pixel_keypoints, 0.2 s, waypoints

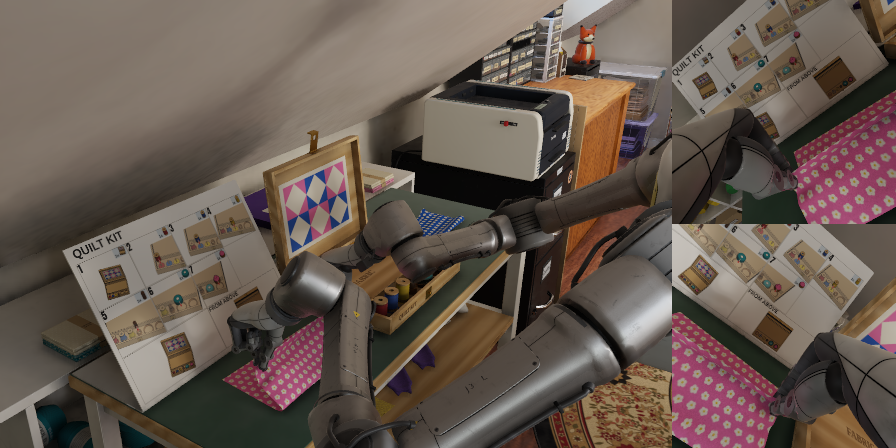R -9 159 1293, -7 90 44, -83 -30 48, 0, tips 17 40 136, 19 51 134, 7 49 68, -12 47 60. L -132 232 1125, -7 90 44, 83 30 -48, 0, tips 17 -42 136, 18 -54 135, 7 -49 67, -11 -47 60. Base. Camera 738, 0 -92 -40

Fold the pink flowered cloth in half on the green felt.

R458551554478633531468633535t505541480i506467480m500499501r500500500 L381622563405714536395713541t505461480i508536479m500501501r500500500 B500501500
